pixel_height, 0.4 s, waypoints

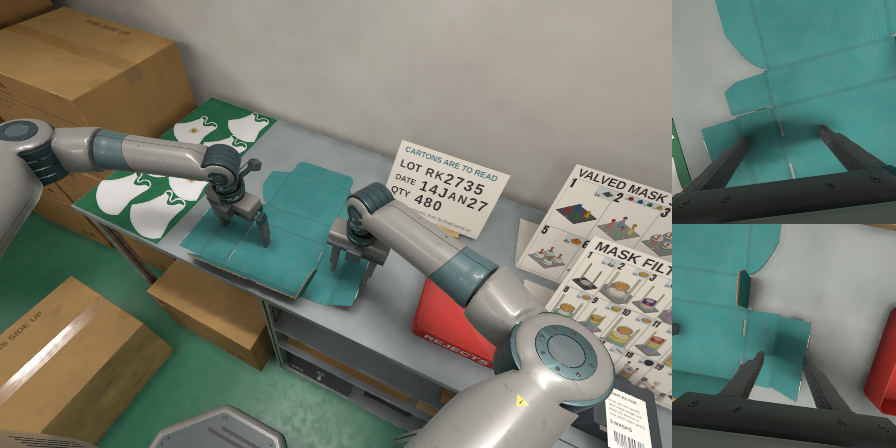R 82 695 374, -5 100 2, 93 5 -36, 71. L -201 735 510, 2 100 5, 89 0 -45, 128. Base. Camera 750, 6 80 60, 100 -7 0

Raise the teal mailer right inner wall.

R338262080500500501493 L245233007500501500500 B500500500
